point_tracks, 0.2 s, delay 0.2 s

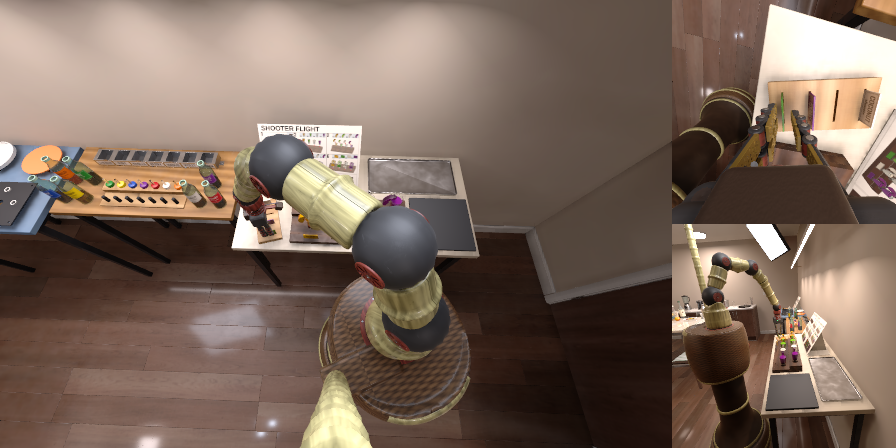R -279 22 1066, -1 44 90, -24 -88 42, 22. Camera 1039, 0 -44 -90
0: (258.6, 214.7, 0.957)
1: (266.8, 233.1, 1.057)
2: (265.5, 223.9, 1.074)

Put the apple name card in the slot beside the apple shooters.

0: (259.3, 216.3, 0.967)
1: (267.1, 231.9, 1.070)
2: (266.4, 227.6, 1.079)
